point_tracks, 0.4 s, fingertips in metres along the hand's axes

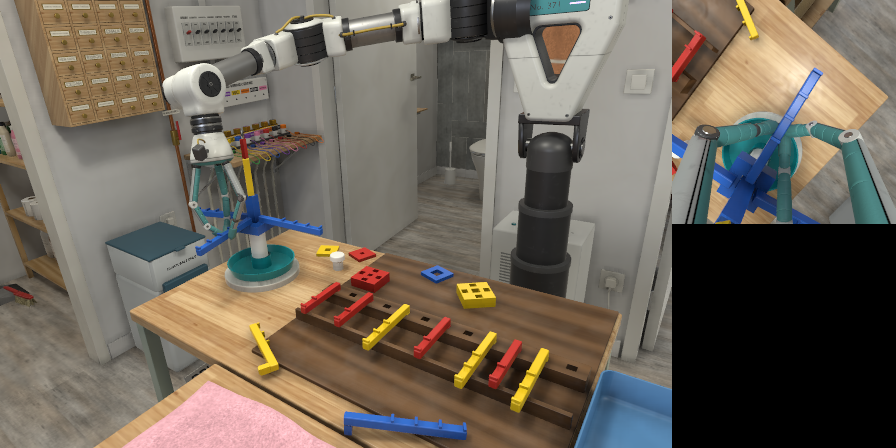R -225 20 939, 12 97 21, -87 0 50, 5, tips 0 -14 199, 4 5 197, -6 4 197. Base. Camera 1339, -7 -92 -38
0: (214.4, 174.4, 0.914)
1: (229.3, 232.9, 0.932)
2: (220.0, 232.7, 0.945)
3 thumb: (0.000, -0.014, 0.199)
4 index: (0.004, 0.005, 0.197)
5 middle: (-0.006, 0.004, 0.197)
base: (0.000, 0.000, 0.000)

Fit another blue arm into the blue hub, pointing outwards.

0: (214.5, 173.7, 0.913)
1: (228.4, 232.2, 0.934)
2: (221.0, 232.1, 0.943)
3 thumb: (0.000, -0.010, 0.198)
4 index: (0.003, 0.002, 0.196)
5 middle: (-0.005, 0.001, 0.196)
